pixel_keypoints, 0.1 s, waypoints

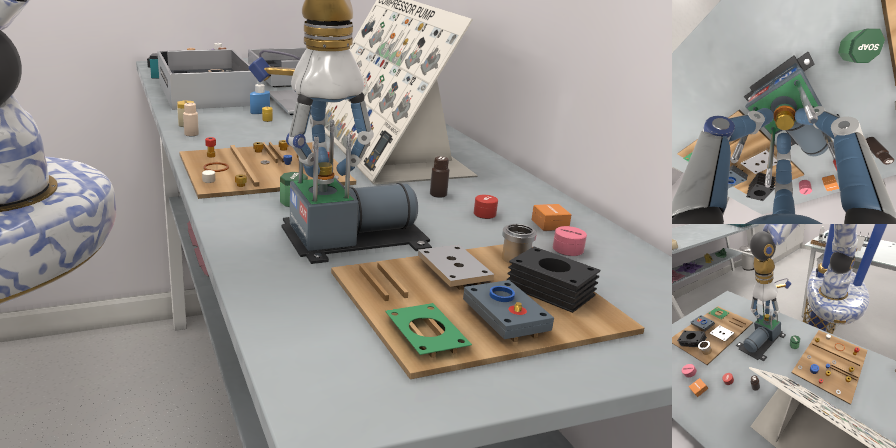R -13 -80 922, -2 91 41, 71 -27 65, 29, tips 0 -23 146, 20 12 147, -19 11 146. Base. Camera 406, 3 -92 -40

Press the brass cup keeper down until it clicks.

R490255497473399495503387498t500500501i500500500m500500500
